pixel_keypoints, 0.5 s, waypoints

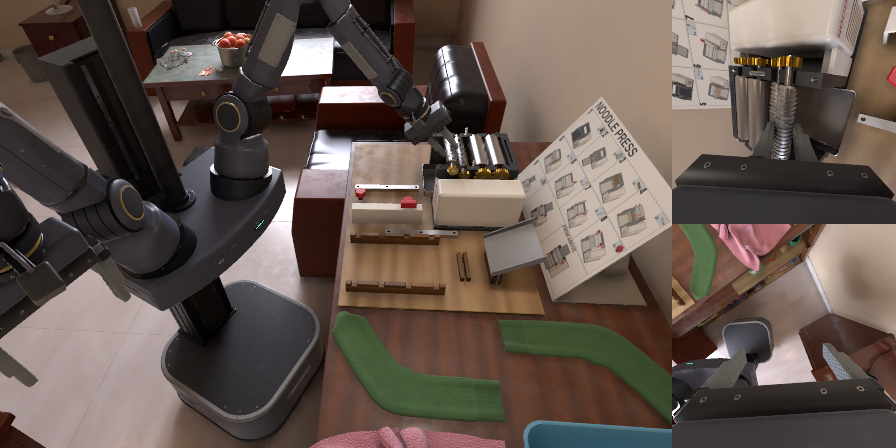R -291 118 469, 6 72 69, -52 62 -59, 110. L 296 -200 1107, 68 57 46, -72 44 53, 25. Base. Camera 786, -6 -72 -69

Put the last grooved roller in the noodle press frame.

R177550500287594500185728500 L583344507604395503615385509 B500500500
